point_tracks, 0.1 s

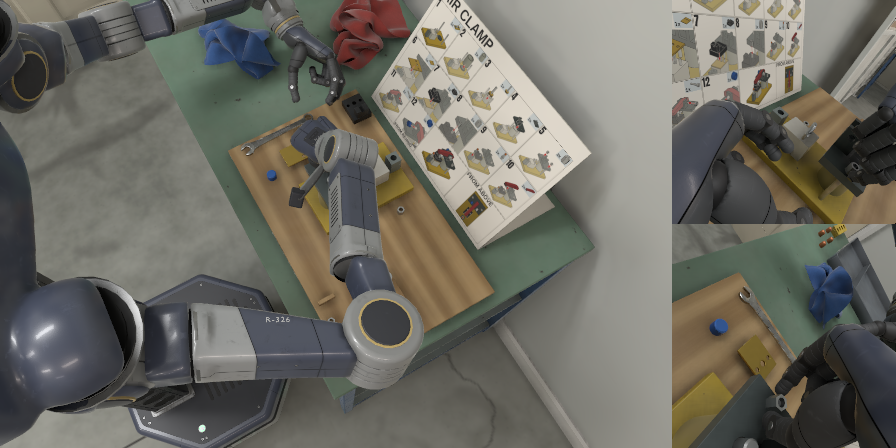R -33 -121 1051, 17 22 96, -70 -66 28, 7, tips 16 31 124, 16 62 125, 7 44 67, -10 41 59, -22 40 54. L -45 -251 1081, -7 99 10, -100 -7 5, 51, tips 15 -14 124, 23 -79 125, 7 -80 126, -10 -40 65, -21 -39 59. Base. Camera 1049, -2 -37 -93
0: (303.5, 136.3, 0.935)
1: (322.5, 164.1, 1.047)
2: (312.7, 155.2, 1.054)
3: (0.016, 0.031, 0.124)
4: (0.016, 0.062, 0.125)
5: (0.007, 0.044, 0.067)
6: (-0.010, 0.041, 0.059)
7: (-0.022, 0.040, 0.054)
10: (316.1, 33.2, 1.068)
11: (294.3, 94.6, 1.083)
12: (329.9, 96.8, 1.079)
13: (0.015, -0.014, 0.124)
14: (0.023, -0.079, 0.125)
15: (0.007, -0.080, 0.126)
16: (-0.010, -0.040, 0.065)
17: (-0.021, -0.039, 0.059)
base: (0.000, 0.000, 0.000)

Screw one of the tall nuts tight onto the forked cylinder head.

0: (303.5, 136.3, 0.936)
1: (321.7, 163.4, 1.048)
2: (313.6, 156.0, 1.054)
3: (0.015, 0.035, 0.124)
4: (0.016, 0.060, 0.126)
5: (0.006, 0.043, 0.074)
6: (-0.010, 0.040, 0.066)
7: (-0.021, 0.039, 0.059)
10: (316.1, 33.2, 1.068)
11: (294.4, 94.6, 1.083)
12: (329.9, 96.8, 1.079)
16: (-0.010, -0.040, 0.066)
